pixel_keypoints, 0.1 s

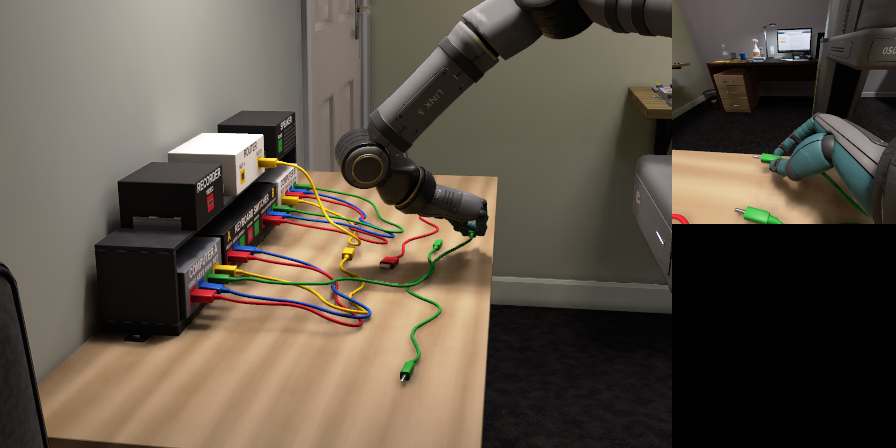R 192 9 1305, 32 49 81, 90 12 -42, 0, tips 11 30 104, 14 47 106, 6 37 53. Base. Camera 1165, -1 -96 -28

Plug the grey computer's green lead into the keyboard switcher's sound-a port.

R613424470615491475630493477t504508497i501492497m500500499 B500500500
